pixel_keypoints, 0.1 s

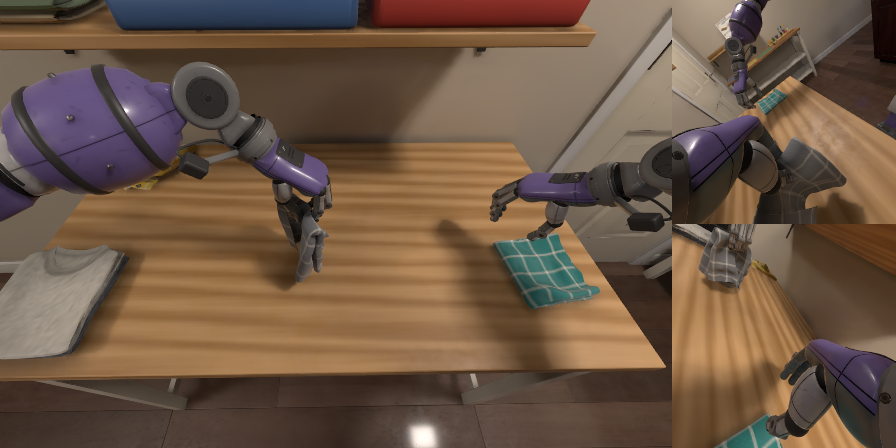R 342 1 528, -1 61 79, -71 -56 42, 54, tips 15 12 124, 21 82 125, 4 82 125, -12 82 121. L -52 -10 461, -2 62 78, -100 -5 1, 0, tips 14 -41 123, 16 -56 126, 3 -53 124, -12 -49 122. Base. Head 0 52. Camera 1316, 0 -62 -78

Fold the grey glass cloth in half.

R716430500694514502659485498t500499500i500501500m500500499r500499501 L452406504452490503464491503t504476489i503519492m501506497r500500500 B500500500
